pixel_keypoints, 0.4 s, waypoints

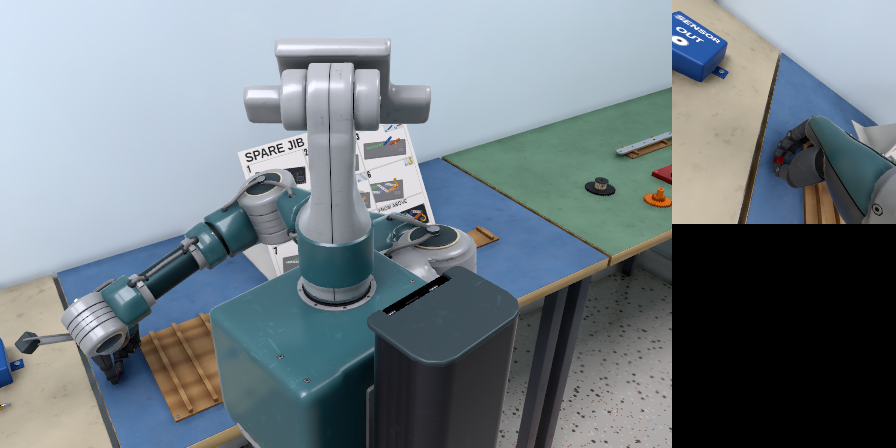R -388 258 1111, 3 84 54, -27 -51 82, 7, tips 15 35 125, 24 56 126, 6 57 126, -10 40 63, -21 39 57. Base. Camera 1615, -2 -85 -53

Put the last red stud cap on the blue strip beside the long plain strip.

R262636497278721499278709495t500506499i500497500m500496498r500501498l500500498 B500500500
